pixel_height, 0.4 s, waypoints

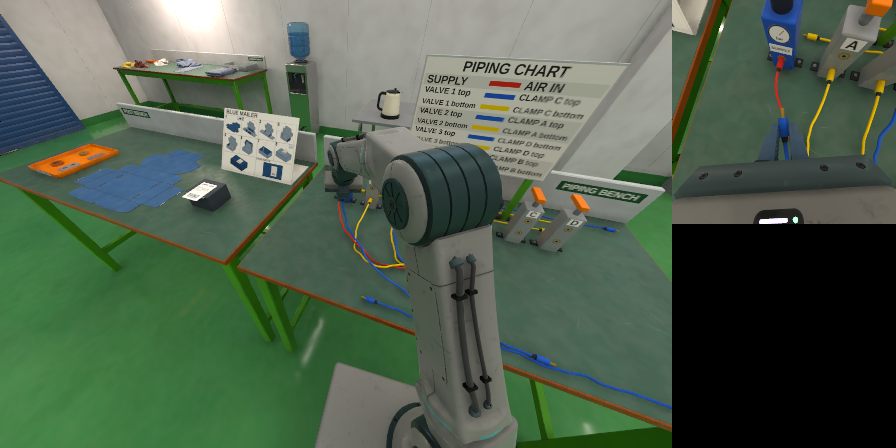R 23 457 619, 1 91 42, 100 1 -3, 13. Base. Camera 607, 0 68 73, 100 0 0

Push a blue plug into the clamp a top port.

R365191136501536500487 B500500500
